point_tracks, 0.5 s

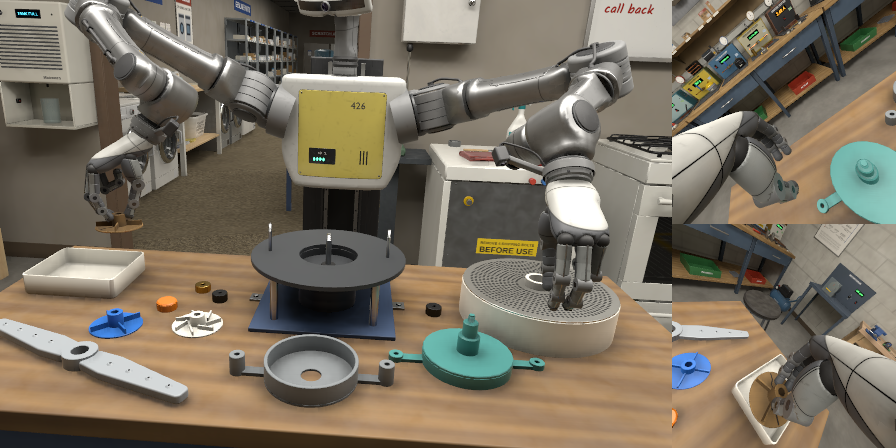R -401 -22 919, -3 95 31, -95 8 -31, 16, tips 16 33 134, 25 65 135, 6 65 135, -11 47 60. L 295 89 675, -4 95 31, 6 -31 95, 38, tips 14 -23 134, 26 -78 136, 7 -78 135, -11 -43 71. Base. Camera 1245, 4 -95 -31
0: (109.4, 145.7, 0.881)
1: (127.3, 210.2, 0.925)
2: (106.0, 211.5, 0.913)
3: (0.016, 0.033, 0.134)
4: (0.025, 0.065, 0.135)
5: (0.006, 0.065, 0.135)
6: (-0.011, 0.047, 0.060)
10: (569.9, 203.7, 0.638)
11: (546.4, 280.2, 0.703)
12: (561.6, 299.0, 0.647)
13: (0.014, -0.023, 0.134)
14: (0.026, -0.078, 0.136)
15: (0.007, -0.078, 0.135)
16: (-0.011, -0.043, 0.071)
base: (0.000, 0.000, 0.000)

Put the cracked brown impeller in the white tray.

0: (76.1, 177.9, 0.908)
1: (90.2, 239.8, 0.947)
2: (78.3, 239.9, 0.945)
3: (0.015, 0.047, 0.130)
4: (0.025, 0.060, 0.134)
5: (0.006, 0.057, 0.132)
6: (-0.011, 0.046, 0.060)
10: (569.4, 203.8, 0.638)
11: (546.0, 280.2, 0.703)
12: (561.2, 299.1, 0.647)
13: (0.014, -0.024, 0.134)
